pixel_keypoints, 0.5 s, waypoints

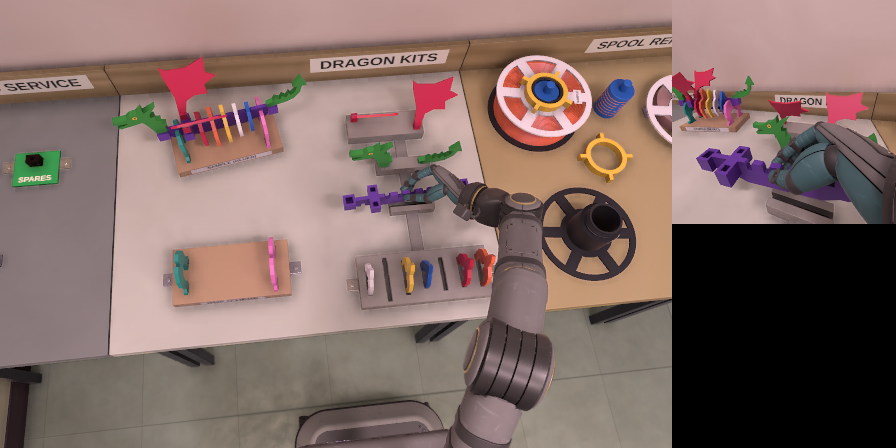R 136 -59 979, -78 29 56, -10 -93 35, 2, tips 13 32 104, 18 47 105, 3 48 105. Base. Camera 981, 3 -35 -93

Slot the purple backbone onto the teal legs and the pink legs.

R530461426475499432475486430t501514495i499490496m500495498 B500500500
